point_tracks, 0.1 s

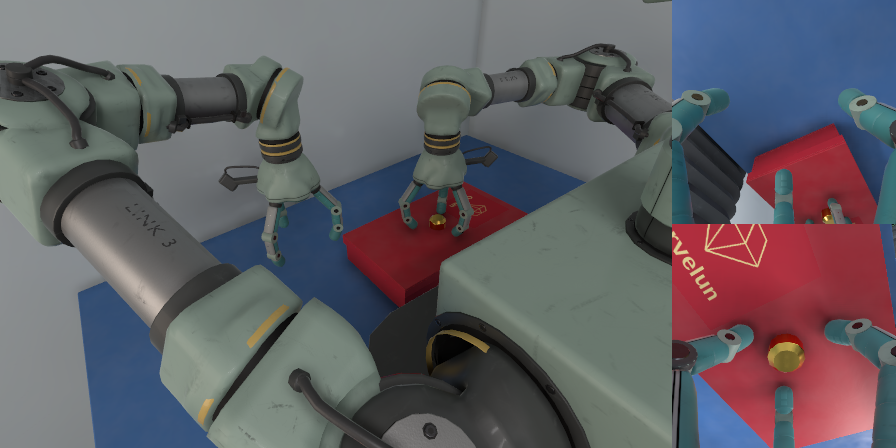R 195 -10 768, 10 80 59, -40 57 -72, 70, tips 0 -37 146, 40 23 146, -40 23 145. L -62 21 662, 10 81 58, -53 -45 72, 100, tips 0 58 147, 50 -29 147, -50 -29 147. Base. Camera 539, -9 -80 -59
0: (439.4, 162.1, 0.697)
1: (440.9, 205.0, 0.800)
2: (430.8, 231.6, 0.736)
3: (0.000, -0.037, 0.146)
4: (0.040, 0.023, 0.146)
5: (-0.040, 0.023, 0.145)
10: (285.3, 171.5, 0.592)
11: (282.1, 219.4, 0.705)
12: (315.7, 253.6, 0.619)
13: (0.000, 0.058, 0.147)
14: (0.050, -0.029, 0.147)
15: (-0.050, -0.029, 0.147)
base: (0.000, 0.000, 0.000)

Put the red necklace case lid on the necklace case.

0: (442.7, 148.5, 0.682)
1: (443.4, 194.7, 0.783)
2: (434.0, 219.2, 0.723)
4: (0.036, 0.021, 0.147)
5: (-0.036, 0.021, 0.146)
10: (285.3, 171.5, 0.592)
11: (282.0, 219.3, 0.705)
12: (315.8, 253.7, 0.619)
14: (0.051, -0.029, 0.147)
